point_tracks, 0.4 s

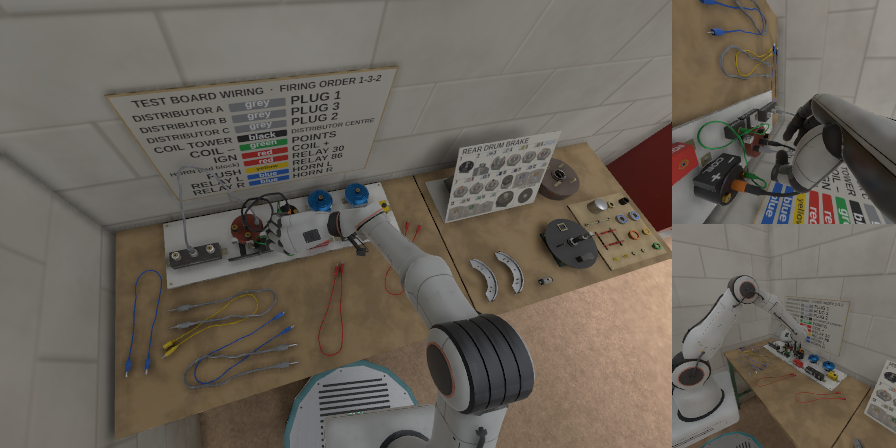R -163 6 890, -58 -28 76, -76 51 -40, 9, tips 24 45 155, 25 89 156, 9 62 105, -14 57 94, -30 56 84. Base. Camera 989, 11 -43 -89
0: (299.9, 238.1, 0.799)
1: (283.9, 222.6, 0.896)
2: (275.6, 227.7, 0.884)
3: (0.024, 0.045, 0.155)
4: (0.025, 0.089, 0.156)
5: (0.009, 0.062, 0.105)
6: (-0.014, 0.057, 0.094)
7: (-0.030, 0.056, 0.084)
base: (0.000, 0.000, 0.000)

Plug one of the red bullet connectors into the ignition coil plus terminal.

0: (309.6, 245.7, 0.809)
1: (291.6, 232.1, 0.907)
2: (284.9, 239.3, 0.898)
7: (-0.030, 0.055, 0.084)
